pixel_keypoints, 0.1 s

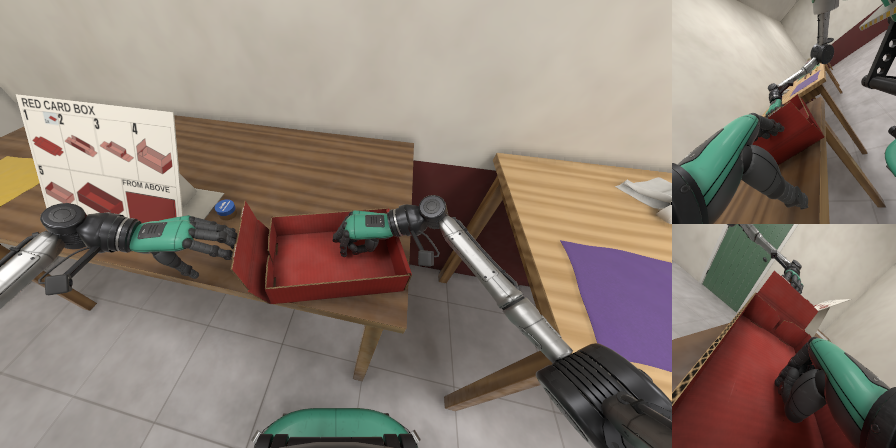R 17 67 599, -43 58 70, -90 -33 -28, 0, tips 21 44 81, 18 43 122, 6 44 74, -10 40 67, -23 38 59. L -242 79 500, 50 54 68, -86 41 30, 96, tips 15 12 123, 21 -104 125, 4 -106 125, -12 -107 121, -28 -104 102. Base. Head 0 42. Camera 1307, 0 -66 -75

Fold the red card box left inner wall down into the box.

R531501514510545512502541512t500500500i500497499m500500500r500499500l500500500 L329499513366562511407530509t500499500i500498500m500498500r500500500l500500500 B500500500 E499500
